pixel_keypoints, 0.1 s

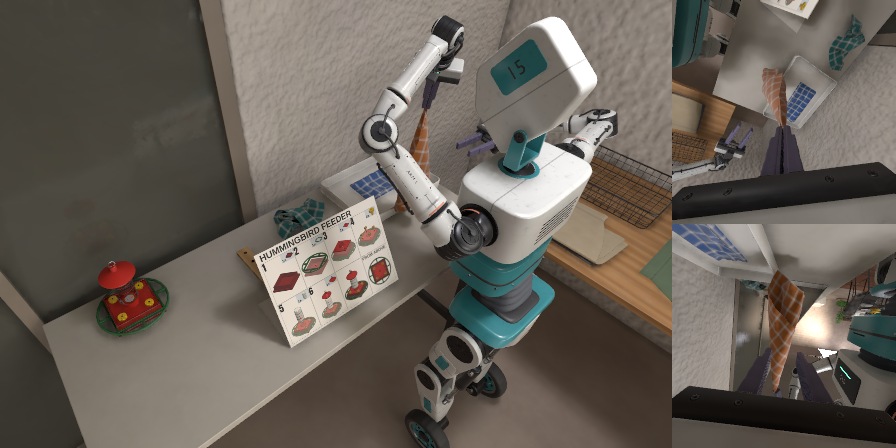R 463 -268 1540, -84 38 -39, 54 58 -61, 45. L 268 -356 1269, 0 40 92, -98 -20 9, 2. Base. Camera 1120, 0 -72 -69

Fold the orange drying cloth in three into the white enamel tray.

L598275500587318500592319500
